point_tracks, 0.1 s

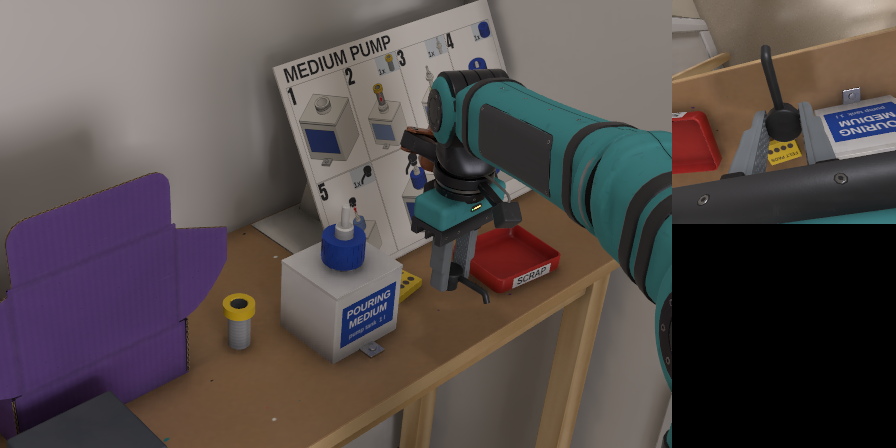R 139 61 1286, -5 84 54, -73 33 -59, 28. Camera 1639, 5 -84 -54
0: (460.7, 187.9, 1.222)
1: (462.4, 265.7, 1.301)
2: (435.8, 280.1, 1.272)

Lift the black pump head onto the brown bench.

0: (455.8, 230.3, 1.253)
1: (455.0, 305.1, 1.329)
2: (434.5, 316.9, 1.306)
